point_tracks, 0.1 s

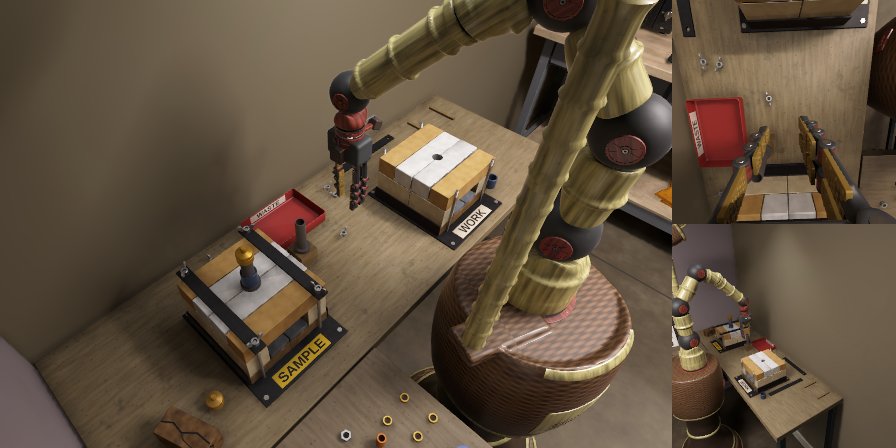R 31 -73 1112, 1 67 74, 72 51 -47, 42. Base. Camera 981, 0 -67 -74
0: (348.4, 154.0, 1.023)
1: (338.5, 186.7, 1.127)
2: (357.5, 199.1, 1.097)
base: (0.000, 0.000, 0.000)

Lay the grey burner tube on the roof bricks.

0: (325.9, 160.2, 1.015)
1: (317.5, 192.7, 1.118)
2: (336.1, 205.5, 1.089)
